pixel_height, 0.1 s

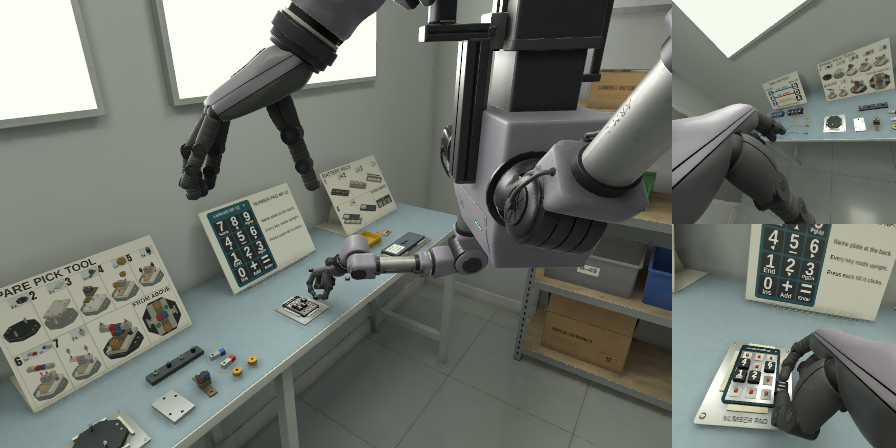R -85 724 1113, -29 92 -27, -58 6 81, 4, tips 15 32 108, 22 58 110, 5 45 63, -12 42 56, -28 40 51. L -90 128 429, 0 100 0, 100 0 -4, 96, tips 15 12 123, 26 -105 124, 5 -106 125, -16 -106 122, -40 -102 103. Base. Camera 759, -1 39 92, 100 3 0

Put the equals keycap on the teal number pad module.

R315299029500496501496t501506497i500493496r500500500l500500500 L257180631
